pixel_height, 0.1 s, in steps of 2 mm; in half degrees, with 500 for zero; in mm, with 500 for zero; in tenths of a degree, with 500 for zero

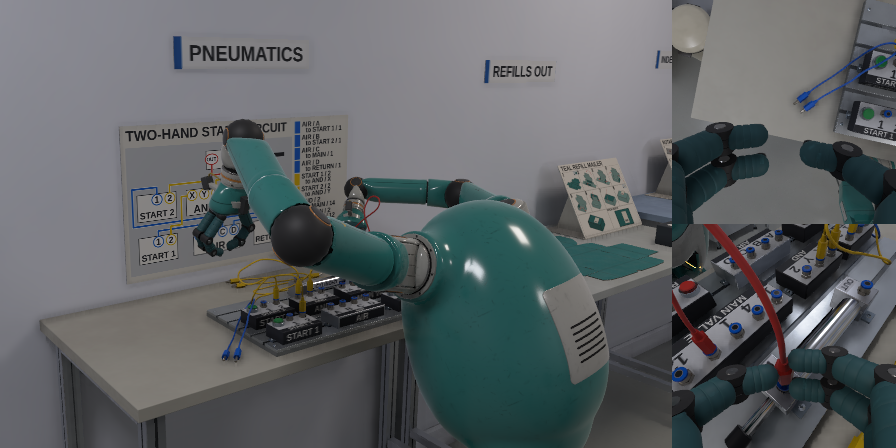R 39 542 1877, -12 63 -76, -99 -1 15, 6, tips 0 -13 130, 12 11 131, -12 11 131. L -213 388 1355, -21 96 19, 66 0 75, 21, tips 0 20 130, 12 -19 131, -12 -18 130. Base. Camera 1489, 0 24 97, 100 -2 0

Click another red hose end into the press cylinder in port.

R345257470500500500494t500516488i500489493m500489494 L221250551500500500501t500500500i500500500m500501500
